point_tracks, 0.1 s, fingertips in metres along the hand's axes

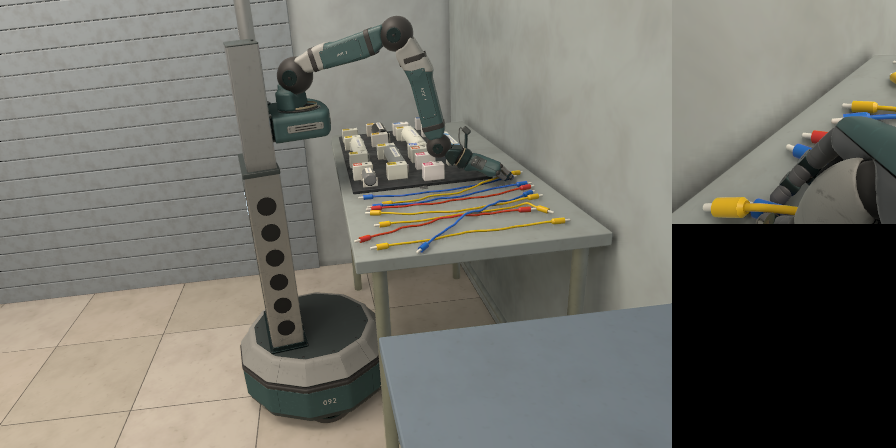R 535 -150 1649, 76 32 56, 45 35 -82, 2, tips 16 36 123, 16 60 125, 7 45 64. Base. Camera 1371, -10 -92 -39
0: (482.2, 160.3, 1.582)
1: (502.9, 174.2, 1.658)
2: (507.9, 176.1, 1.640)
3 thumb: (0.016, 0.036, 0.123)
4 index: (0.016, 0.060, 0.125)
5 middle: (0.007, 0.045, 0.064)
base: (0.000, 0.000, 0.000)

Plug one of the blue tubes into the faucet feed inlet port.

0: (482.1, 160.5, 1.583)
1: (503.0, 174.6, 1.658)
2: (507.5, 176.3, 1.642)
3 thumb: (0.016, 0.042, 0.121)
4 index: (0.017, 0.053, 0.123)
5 middle: (0.007, 0.045, 0.063)
